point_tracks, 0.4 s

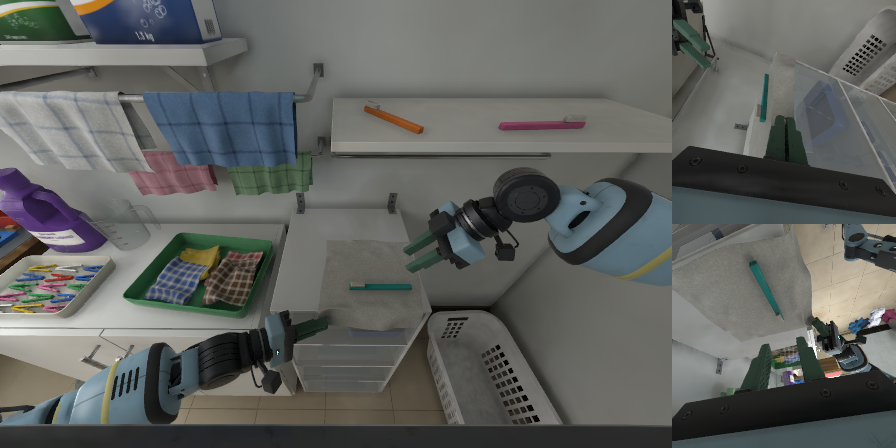R 155 69 457, -58 55 60, -11 68 -72, 34. L -32 228 510, 88 -12 46, -14 86 50, 2. Base. Head 0 43. Camera 1397, 0 -73 -68
0: (465.9, 225.1, 0.384)
1: (409.3, 247.0, 0.476)
2: (412.9, 267.9, 0.437)
10: (267.0, 342.3, 0.455)
11: (320.3, 326.3, 0.515)
12: (321.3, 320.2, 0.505)
base: (0.000, 0.000, 0.000)
head: (0.001, 0.749)

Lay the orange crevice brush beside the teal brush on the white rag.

0: (496.1, 195.6, 0.322)
1: (425.3, 224.7, 0.418)
2: (427.3, 245.9, 0.380)
10: (267.1, 342.3, 0.455)
11: (320.3, 326.1, 0.515)
12: (321.3, 320.5, 0.505)
head: (-0.002, 0.748)
